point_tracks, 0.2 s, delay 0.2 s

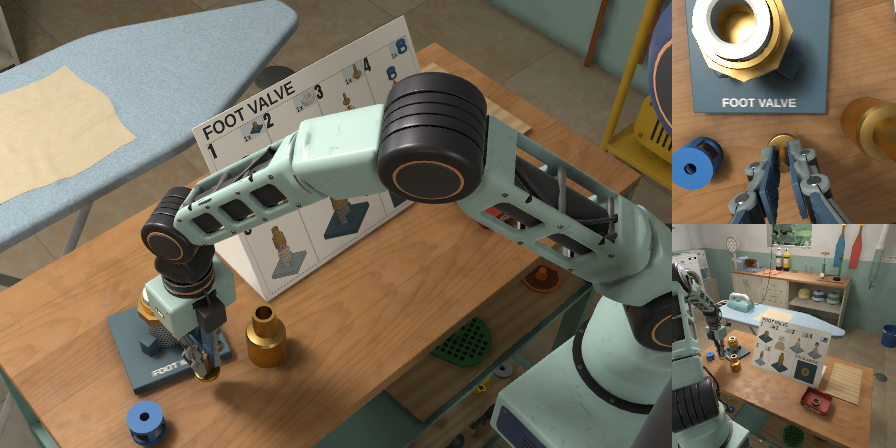R -182 185 1189, -1 66 75, 75 -50 44, 11. Base. Camera 1097, 1 -66 -75
0: (193.8, 306.2, 1.098)
1: (194.5, 363.1, 1.182)
2: (212.7, 350.5, 1.195)
base: (0.000, 0.000, 0.000)

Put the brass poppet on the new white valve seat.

0: (171.6, 248.6, 1.042)
1: (177.7, 310.2, 1.129)
2: (190.2, 302.1, 1.137)
